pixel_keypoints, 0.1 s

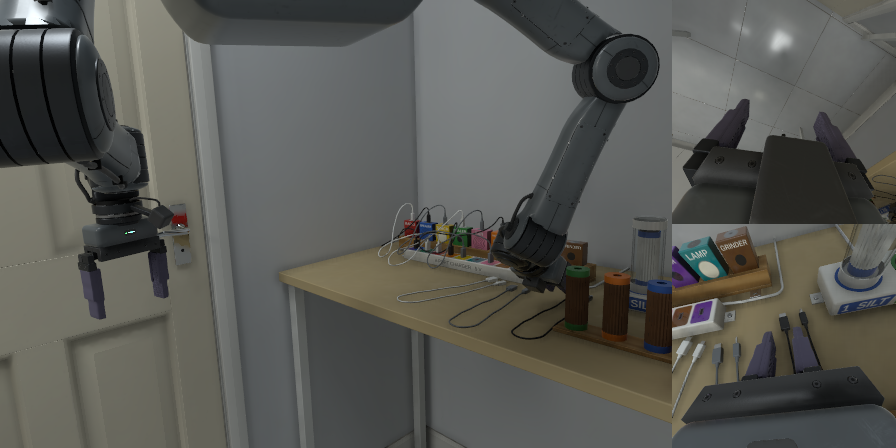R 469 129 1017, 67 44 59, 61 11 -78, 27. L -317 116 751, 6 98 18, 60 -18 78, 94. Base. Camera 375, -6 -98 -18

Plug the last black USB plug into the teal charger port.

R699556507 B500500500
